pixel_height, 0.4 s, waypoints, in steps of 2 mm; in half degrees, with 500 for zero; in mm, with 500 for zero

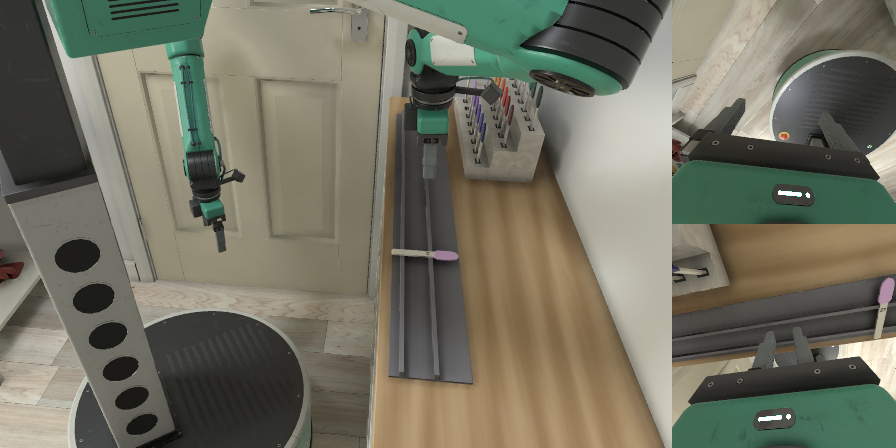R 168 498 797, 7 100 1, -10 2 -99, 27. L -308 886 1077, 0 100 0, 47 0 -88, 110. Camera 1412, 1 62 78, 100 -1 0

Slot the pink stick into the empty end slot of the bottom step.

R423231447506500556500 L213233263
